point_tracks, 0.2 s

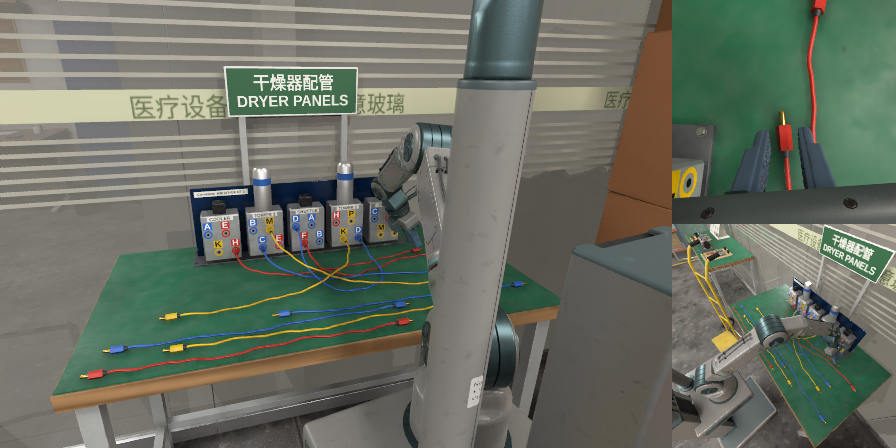R 242 54 1255, 45 74 51, 41 34 -85, 24. Camera 535, 1 -93 -36
0: (399.0, 211.4, 1.194)
1: (409.3, 237.9, 1.273)
2: (417.3, 243.2, 1.236)

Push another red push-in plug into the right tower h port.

0: (398.7, 216.5, 1.200)
1: (408.7, 242.5, 1.280)
2: (416.8, 247.8, 1.243)
